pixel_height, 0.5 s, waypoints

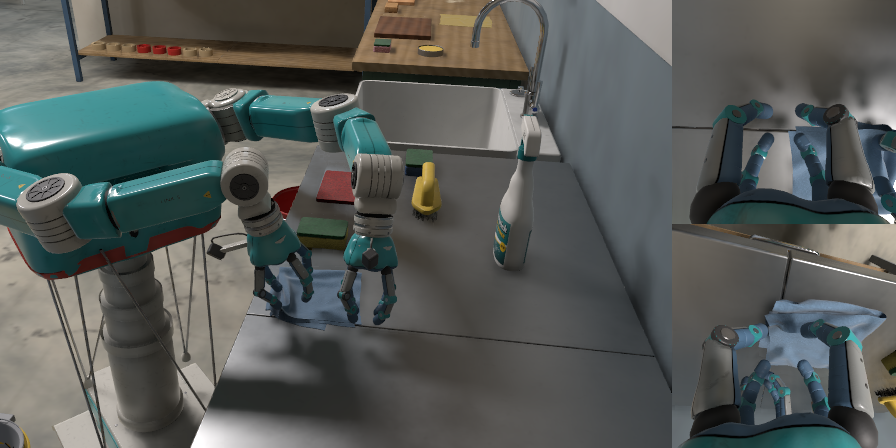R -61 603 826, 29 96 2, 63 -21 74, 51, tips 0 -32 123, 33 0 123, 0 32 123, -32 0 123. L 59 613 783, -5 94 -34, -76 -26 -59, 38, tips 0 26 123, 25 0 123, 0 -26 123, -26 0 123. Camera 653, 1 50 87, 100 -2 0

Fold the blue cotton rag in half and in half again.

R289302026500500500499t500500500i500500500m500500500r500500500 L365312040500500500501t500500500i500500501m500499500r500500500
